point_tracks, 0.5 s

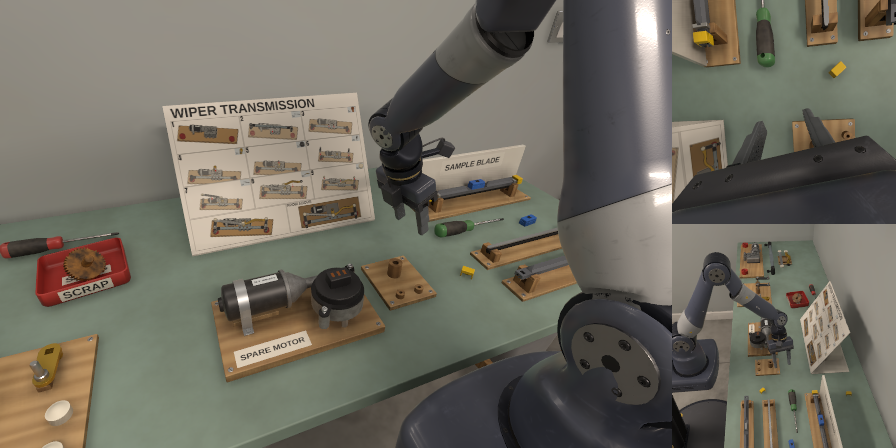R 151 -8 749, 25 68 69, 57 47 -67, 54. Base. Camera 1359, 4 -83 -56
0: (403.0, 173.0, 0.667)
1: (397.4, 210.9, 0.774)
2: (423.7, 228.2, 0.725)
base: (0.000, 0.000, 0.000)

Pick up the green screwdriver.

0: (401.3, 186.9, 0.724)
1: (422.6, 202.4, 0.828)
2: (444.2, 219.5, 0.773)
